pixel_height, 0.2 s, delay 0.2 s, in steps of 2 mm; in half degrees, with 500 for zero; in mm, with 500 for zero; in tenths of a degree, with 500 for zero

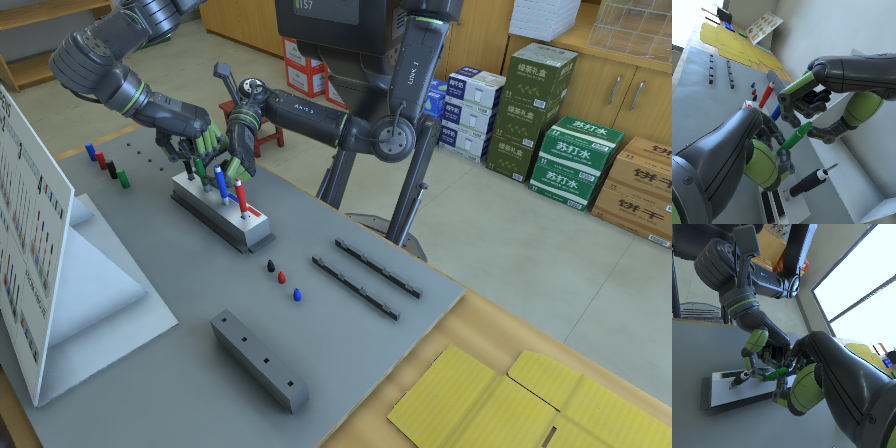R -250 418 650, 4 100 3, 98 -4 18, 5, tips 17 31 106, 18 58 108, 6 43 74, -10 41 65, -22 39 60. L -257 463 649, -71 39 -59, -64 0 77, 1, tips 18 -35 106, 19 -56 108, 6 -46 62, -10 -43 56, -22 -42 50. Base. Camera 1361, -2 66 75, 100 3 0

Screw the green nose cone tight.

R197160471501514502497t500502500i501495498m500500499r500500500l500500500 L200181449500500500499t502489495i503511493m500500500r500500500l500500500 B500500500
